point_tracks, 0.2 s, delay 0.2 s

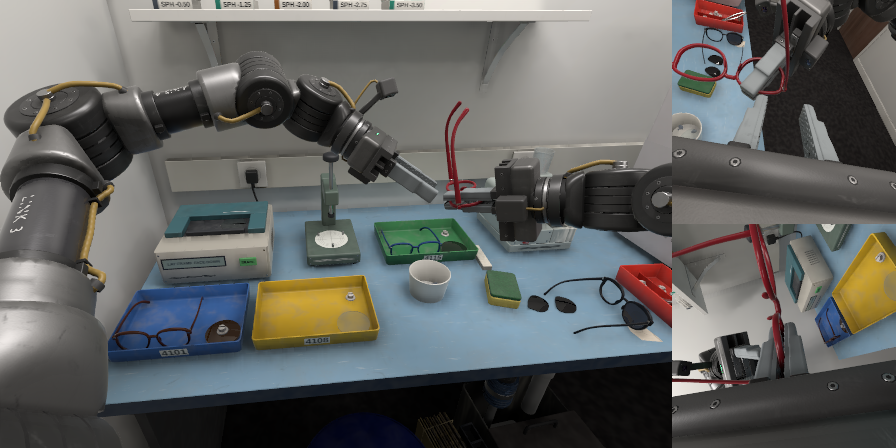R 187 -38 573, -77 -4 64, 22 92 32, 4. L 136 -53 534, 83 56 3, -21 37 -90, 36. Camera 568, 0 -86 -50
0: (536.6, 199.2, 0.496)
1: (451.2, 192.2, 0.569)
2: (452.9, 206.2, 0.577)
10: (359.8, 141.7, 0.530)
11: (426.6, 192.8, 0.509)
12: (425.9, 182.3, 0.560)

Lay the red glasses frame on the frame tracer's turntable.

0: (536.8, 199.4, 0.497)
1: (451.6, 193.5, 0.570)
2: (453.0, 205.2, 0.577)
10: (385.3, 137.4, 0.521)
11: (454.6, 189.2, 0.499)
12: (451.4, 178.8, 0.550)
